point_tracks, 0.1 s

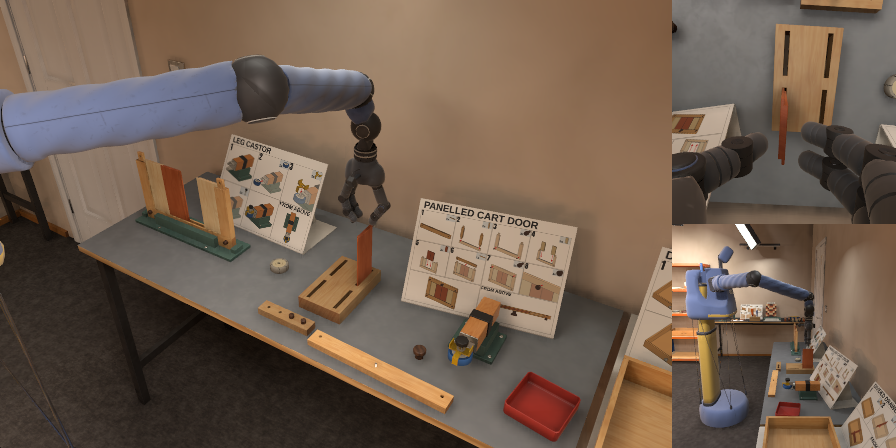R 77 -23 1583, 1 84 54, -83 -29 47, 30, tips 0 -27 176, 15 25 178, -15 25 178. Base. Camera 1101, -2 -84 -54
0: (363.9, 175.9, 1.519)
1: (370.9, 217.3, 1.572)
2: (355.5, 212.2, 1.595)
3: (0.000, -0.027, 0.176)
4: (0.015, 0.025, 0.178)
5: (-0.015, 0.025, 0.178)
base: (0.000, 0.000, 0.000)

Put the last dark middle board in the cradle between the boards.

0: (364.0, 179.3, 1.524)
1: (370.1, 220.1, 1.578)
2: (356.5, 215.5, 1.599)
3: (0.000, -0.022, 0.176)
4: (0.015, 0.020, 0.178)
5: (-0.015, 0.021, 0.178)
